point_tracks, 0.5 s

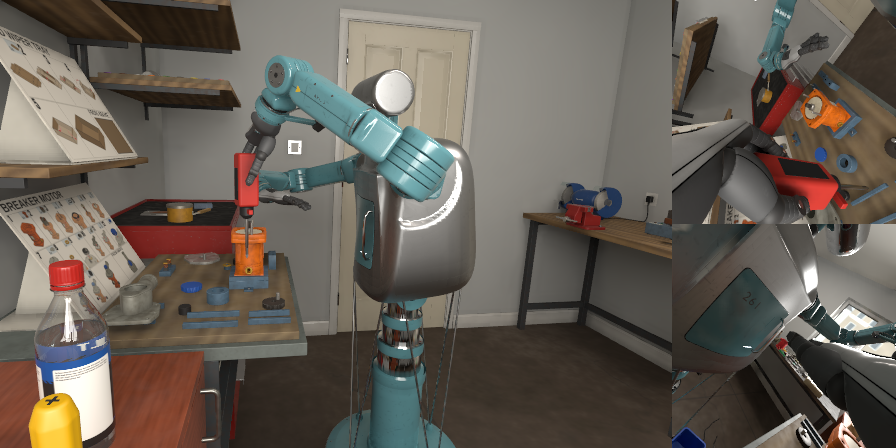R -143 4 1212, 30 94 -15, 65 -32 -69, 30, tips 55 104 74, 27 143 97, 4 153 102. L -182 -95 817, -37 93 3, 40 19 -90, 36, tips 16 -21 124, 21 -72 126, 4 -71 125. Base. Camera 392, 3 -98 -19
0: (277.2, 187.8, 1.231)
1: (283.6, 227.0, 1.229)
2: (292.8, 221.8, 1.195)
3: (0.055, 0.104, 0.074)
4: (0.027, 0.143, 0.097)
5: (0.004, 0.153, 0.102)
10: (267.2, 121.8, 0.814)
11: (248.8, 177.8, 0.792)
12: (243.4, 175.6, 0.842)
13: (0.016, -0.021, 0.124)
14: (0.021, -0.072, 0.126)
15: (0.004, -0.071, 0.125)
base: (0.000, 0.000, 0.000)

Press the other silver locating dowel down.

0: (274.4, 184.4, 1.191)
1: (276.4, 225.2, 1.182)
2: (279.6, 220.3, 1.137)
4: (0.027, 0.144, 0.097)
10: (267.4, 121.3, 0.814)
11: (248.3, 177.0, 0.799)
12: (244.3, 175.4, 0.836)
13: (0.018, -0.048, 0.116)
14: (0.021, -0.054, 0.121)
15: (0.005, -0.063, 0.123)
